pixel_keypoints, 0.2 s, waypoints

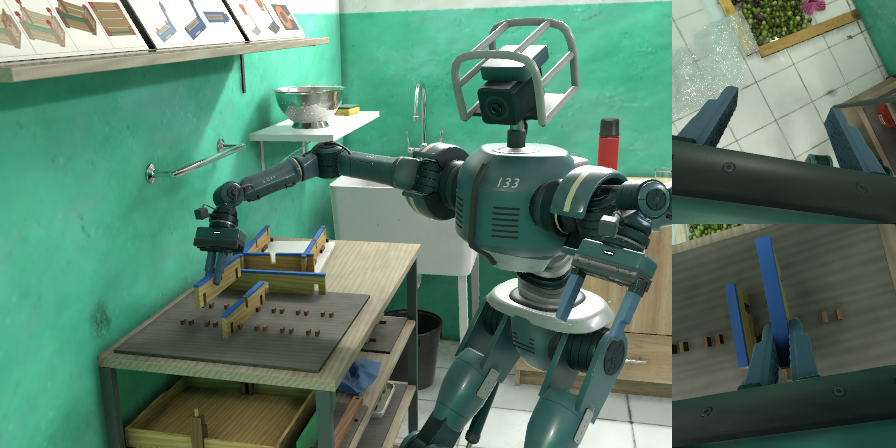R -286 128 1747, -13 94 -32, -96 -4 28, 11. L 386 149 1148, -43 90 -9, -58 -20 79, 84. Base. Camera 681, -3 -97 -26

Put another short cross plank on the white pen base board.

R390481506384553509376553507 L781538500
